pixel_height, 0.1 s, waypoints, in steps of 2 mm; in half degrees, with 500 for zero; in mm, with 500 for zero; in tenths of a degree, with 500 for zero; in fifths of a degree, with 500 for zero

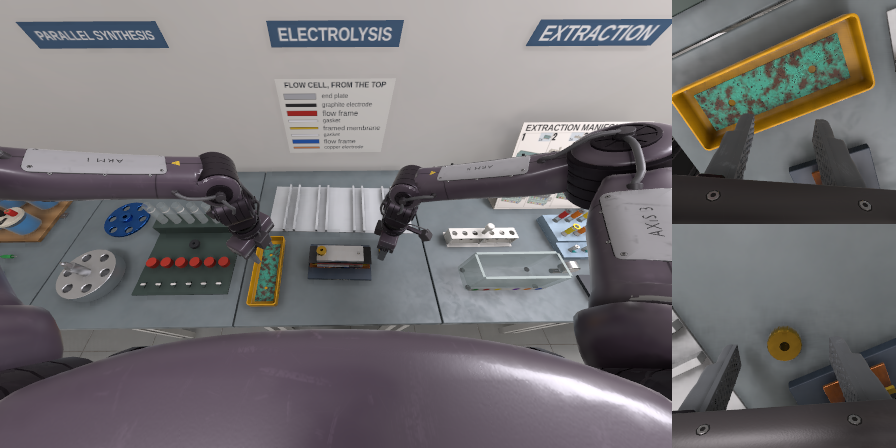R 159 653 329, 0 100 0, -39 0 -92, 70. L -207 573 274, 0 100 0, 46 0 89, 46. Base. Head 0 57. Camera 1543, 0 84 54, 100 0 0

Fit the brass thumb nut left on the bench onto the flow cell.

R383246443500500500479 L261250485500501500501 B500500500 E503495
